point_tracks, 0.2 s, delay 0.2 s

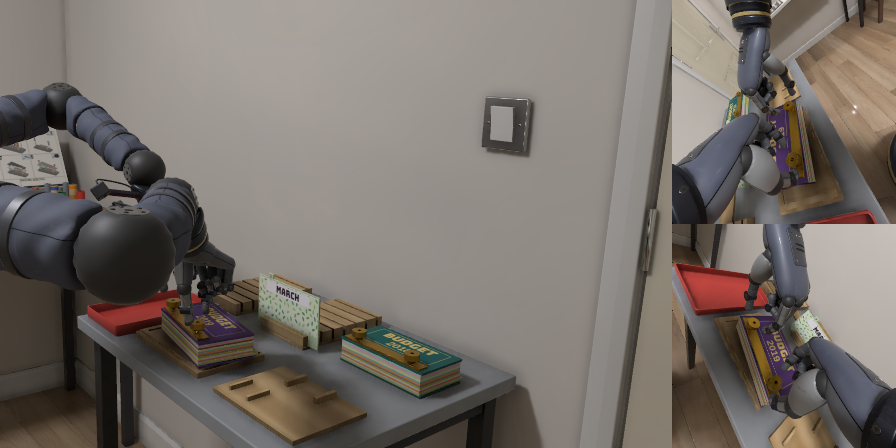R -222 140 1118, -4 98 21, 29 -19 94, 25, tips 15 19 125, 15 75 126, 6 43 74, -10 40 66, -21 39 59. L -284 113 1217, -5 98 20, -75 -17 64, 25, tips 15 -19 124, 15 -75 125, 6 -44 74, -10 -40 66, -21 -39 60. Base. Camera 482, 4 -98 -21
0: (196.7, 237.3, 1.093)
1: (189.9, 314.4, 1.097)
2: (203.2, 305.8, 1.139)
3: (0.015, 0.019, 0.125)
4: (0.015, 0.075, 0.126)
5: (0.006, 0.043, 0.074)
6: (-0.010, 0.040, 0.066)
7: (-0.021, 0.039, 0.059)
10: (172.0, 220.5, 1.192)
11: (164.5, 284.9, 1.231)
12: (180.0, 290.6, 1.203)
13: (0.015, -0.019, 0.124)
14: (0.015, -0.075, 0.125)
15: (0.006, -0.044, 0.074)
16: (-0.010, -0.040, 0.066)
17: (-0.021, -0.039, 0.060)
base: (0.000, 0.000, 0.000)

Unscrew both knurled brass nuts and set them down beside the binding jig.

0: (196.3, 242.8, 1.094)
1: (190.6, 319.0, 1.102)
2: (201.8, 311.7, 1.137)
3: (0.015, 0.022, 0.125)
4: (0.015, 0.072, 0.126)
5: (0.006, 0.043, 0.075)
6: (-0.011, 0.040, 0.066)
7: (-0.020, 0.039, 0.059)
10: (172.3, 226.9, 1.195)
11: (165.6, 291.3, 1.232)
12: (179.3, 296.6, 1.207)
13: (0.015, -0.021, 0.124)
14: (0.015, -0.073, 0.125)
15: (0.006, -0.043, 0.074)
17: (-0.021, -0.039, 0.059)
